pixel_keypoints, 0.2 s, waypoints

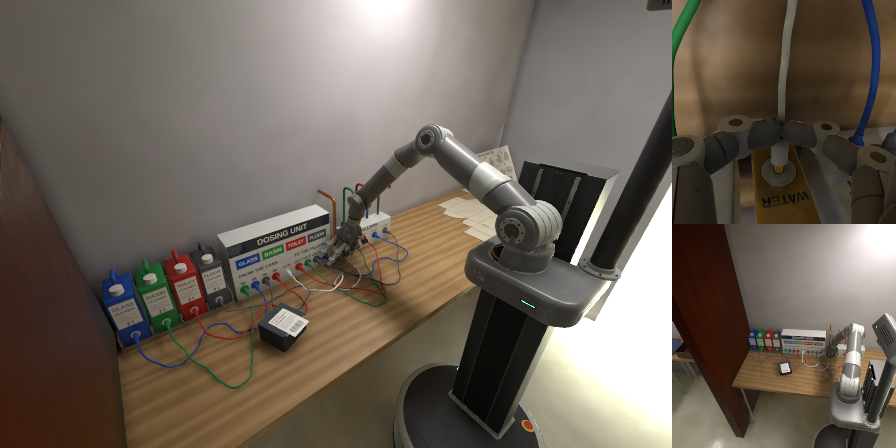R 33 149 1391, -23 87 43, -78 10 -62, 0, tips 0 -15 159, 30 108 170, 0 8 161, -30 110 168. Base. Camera 841, -1 -88 -48

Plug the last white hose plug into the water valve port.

R513512500507543501504544500t500506496i500505496m500491495r500504498
